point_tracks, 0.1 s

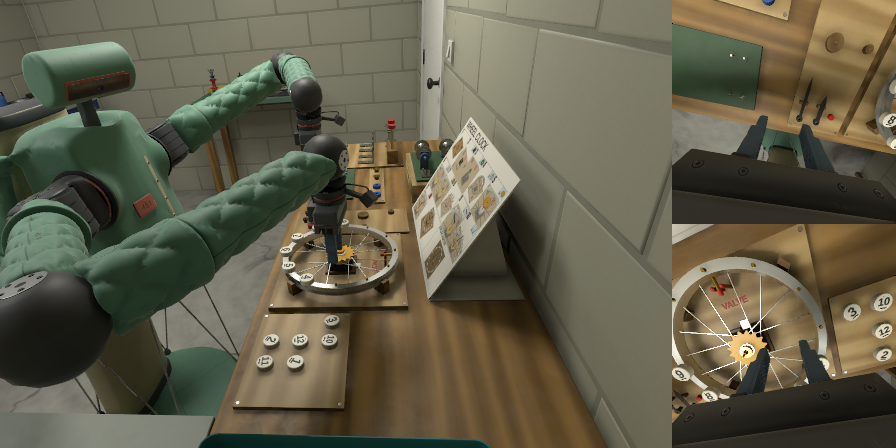R -2 57 876, 9 87 48, -18 49 -85, 42. L -61 -160 1198, 8 87 48, -8 49 -87, 45. Base. Camera 559, -8 -87 -48
0: (328.8, 199.1, 0.818)
1: (336.7, 242.2, 0.903)
2: (331.3, 258.1, 0.850)
10: (309.1, 127.1, 1.140)
11: (312.4, 172.1, 1.170)
12: (315.2, 163.7, 1.227)
base: (0.000, 0.000, 0.000)

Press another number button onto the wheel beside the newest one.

0: (325.4, 214.3, 0.761)
1: (335.0, 258.8, 0.845)
2: (327.2, 276.9, 0.793)
10: (309.1, 127.2, 1.140)
11: (312.4, 172.2, 1.170)
12: (315.2, 163.8, 1.227)
